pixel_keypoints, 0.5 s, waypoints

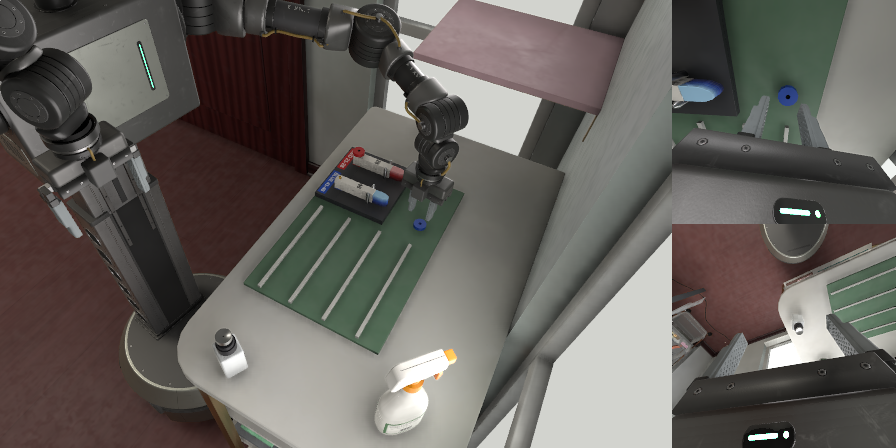R -348 -29 727, -2 64 77, 63 -59 51, 110. L 211 -34 1179, -2 64 77, 78 49 -38, 40. Base. Camera 952, 2 -64 -77

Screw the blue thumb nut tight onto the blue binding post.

R243380501 L592441513595498513573483511 B500500500
